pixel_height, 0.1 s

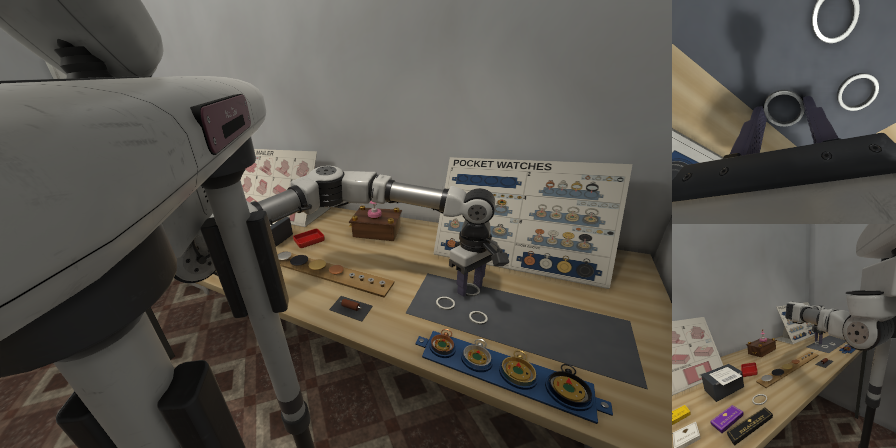R 284 531 630, 0 100 0, -88 0 -48, 48. Base. Camera 548, -5 45 89, 99 11 0

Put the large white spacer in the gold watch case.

R469283024500500500497 B500500500
